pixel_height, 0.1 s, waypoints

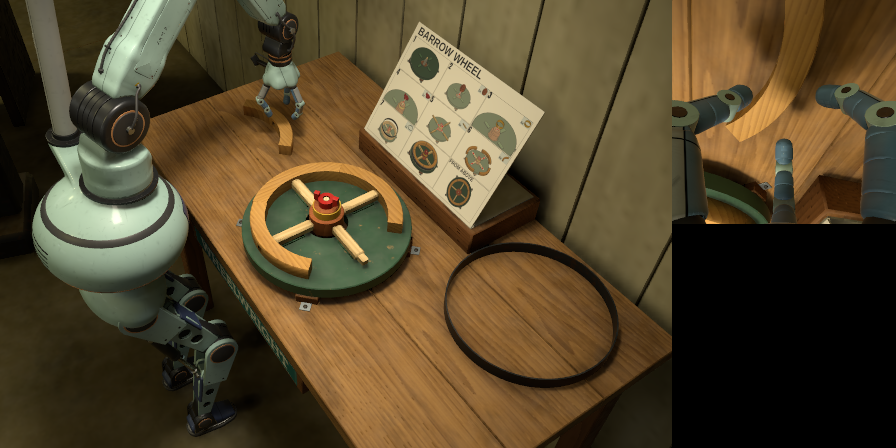R -139 1126 1491, 0 100 0, 93 0 36, 61, tips 0 -39 147, 33 20 147, -33 19 146. Base. Camera 1207, 0 73 69, 100 0 0

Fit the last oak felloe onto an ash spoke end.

R285123031501500499501t500500500i501500500m500500500
